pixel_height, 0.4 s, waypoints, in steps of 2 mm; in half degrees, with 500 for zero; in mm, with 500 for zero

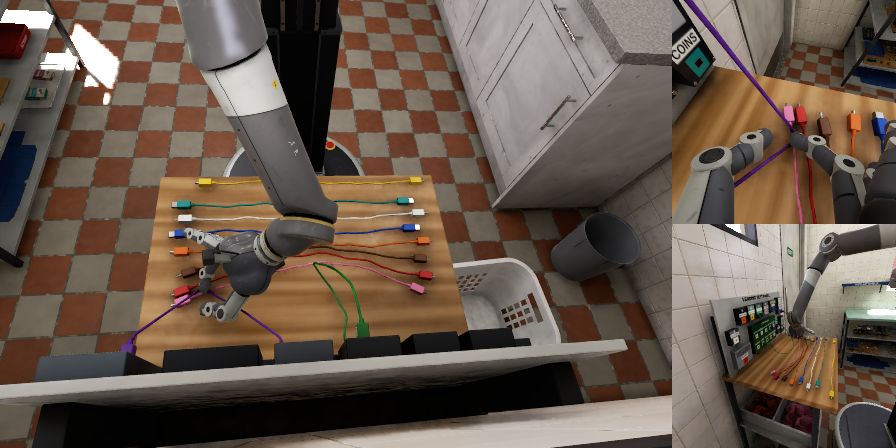R -166 732 227, -65 72 -22, -29 3 96, 21, tips 0 -27 176, 30 125 157, 0 17 174, -30 123 158. Camera 1565, 10 88 47, 99 -11 0

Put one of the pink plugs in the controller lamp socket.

R208284425501501498487t500502500i500500501m500508505r500501499
